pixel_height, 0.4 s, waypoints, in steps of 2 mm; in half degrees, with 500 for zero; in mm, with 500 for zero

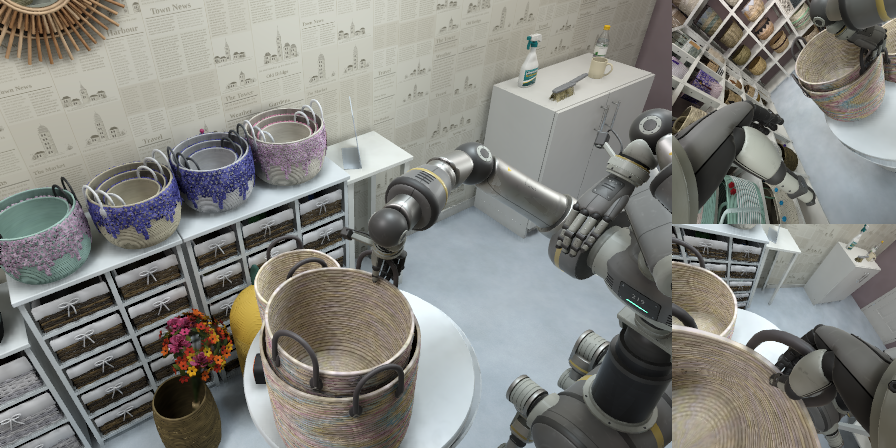R 65 790 825, -20 97 -14, 37 21 91, 1, tips 14 31 103, 17 45 104, 4 44 104, -10 39 101, -23 41 91. L 411 584 702, 0 100 0, 84 0 54, 81, tips 13 10 103, 18 -89 104, 3 -90 105, -11 -90 102, -24 -88 86. Camera 1935, -2 61 79, 100 3 0

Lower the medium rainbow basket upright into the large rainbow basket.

R375273576498500500499t502525487i498478487m500492496r501495497l500500500 L580233676
